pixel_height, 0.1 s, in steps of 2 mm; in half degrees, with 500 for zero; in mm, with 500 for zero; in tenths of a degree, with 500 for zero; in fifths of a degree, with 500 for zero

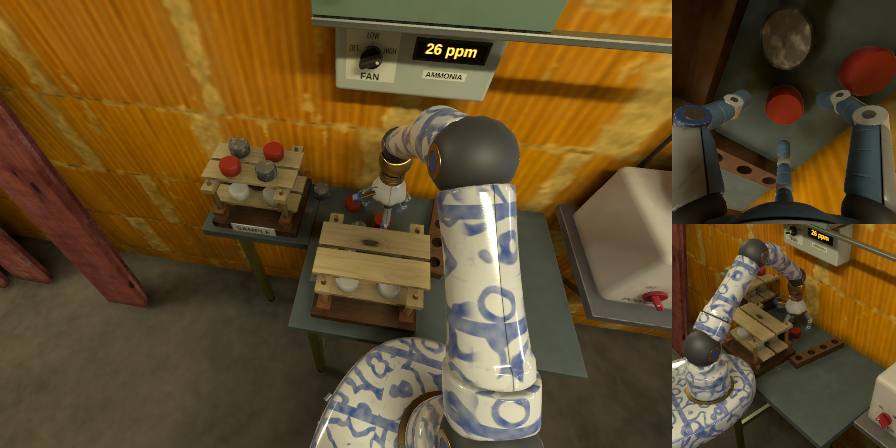R 133 704 524, -1 100 -1, 11 1 99, 82, tips 0 -49 147, 42 24 147, -43 25 147. Base. Head 18 55. Camera 1556, 0 82 57, 100 0 0

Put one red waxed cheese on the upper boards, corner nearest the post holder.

R382215425500500500492t500505500i496497500m504498500 B500500500
